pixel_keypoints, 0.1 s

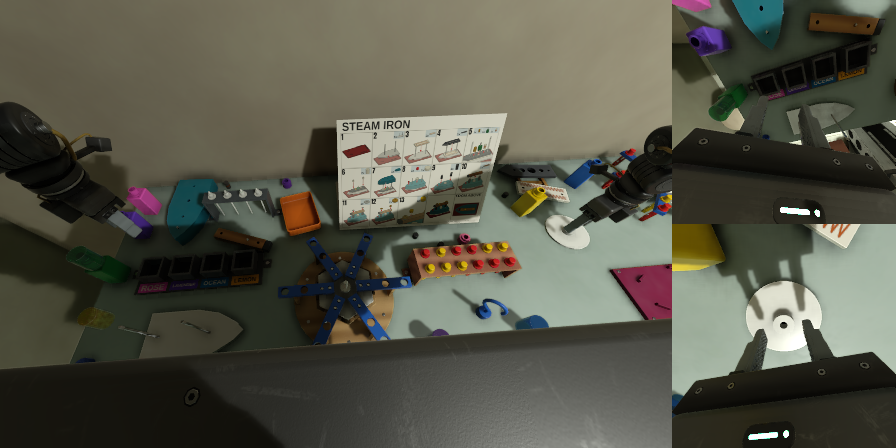R 683 1 692, 0 54 84, 92 -33 21, 50. L -424 3 489, 0 54 84, 91 36 -22, 44. Base. Camera 1447, 0 -54 -84

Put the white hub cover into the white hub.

R773466526725510522743498522 L233440500 B500500500
